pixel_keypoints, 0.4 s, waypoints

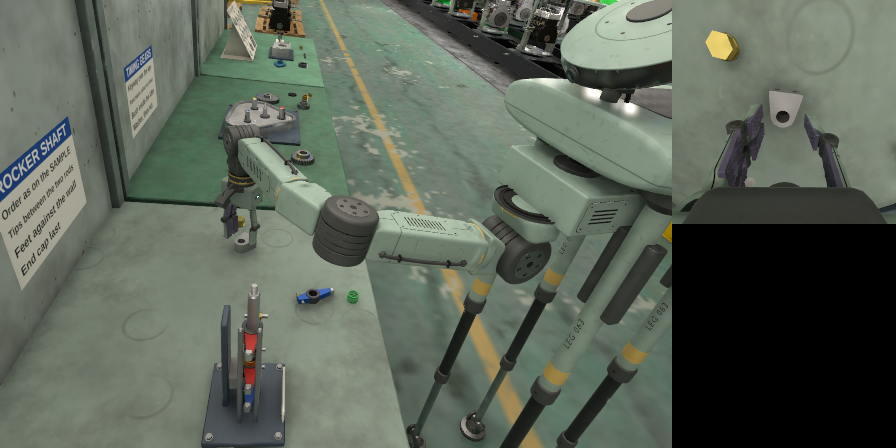R -233 23 1072, -13 83 55, 89 34 -31, 53. Base. Camera 689, 13 -83 -55

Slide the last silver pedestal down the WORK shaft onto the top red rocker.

R406466517394519515418534516
